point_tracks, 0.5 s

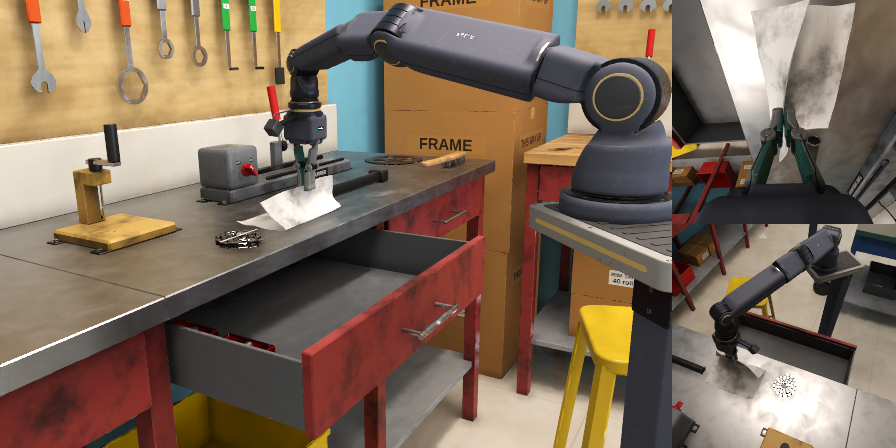R -58 -81 1217, 1 95 30, -84 -16 53, 2. Camera 438, -3 -97 -25
0: (304.0, 120.4, 1.181)
1: (310.0, 182.3, 1.212)
2: (301.0, 181.0, 1.223)

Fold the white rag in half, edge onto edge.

0: (294.2, 125.5, 1.191)
1: (292.3, 184.9, 1.237)
2: (284.5, 181.9, 1.246)
